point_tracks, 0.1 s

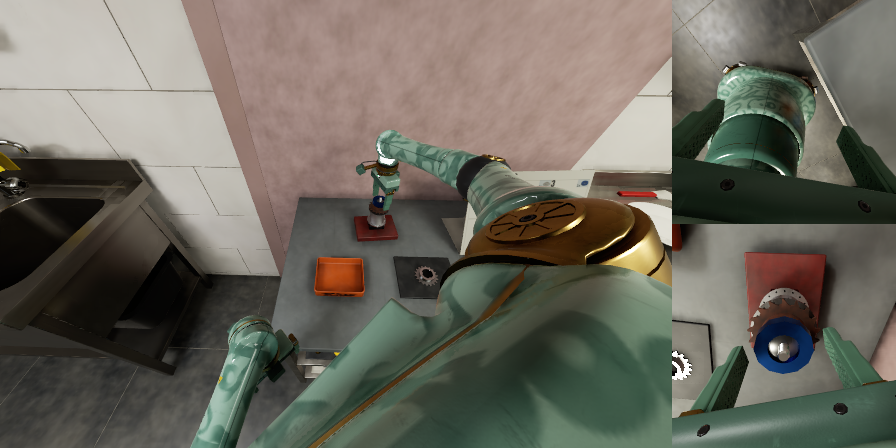R 161 -88 807, 1 68 73, -32 -69 65, 74. L -150 356 557, 0 68 73, 73 -50 47, 110. Base. Camera 695, 0 -68 -73
0: (385.0, 170.0, 0.719)
1: (385.9, 207.0, 0.776)
2: (374.1, 190.8, 0.837)
10: (263.4, 353.9, 0.469)
11: (295.9, 346.3, 0.588)
12: (251.1, 388.3, 0.527)
base: (0.000, 0.000, 0.000)

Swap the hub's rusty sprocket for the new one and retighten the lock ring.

0: (384.7, 171.9, 0.723)
1: (385.6, 208.5, 0.781)
2: (373.9, 192.2, 0.841)
10: (263.3, 353.9, 0.469)
11: (295.7, 346.3, 0.588)
12: (251.0, 388.3, 0.527)
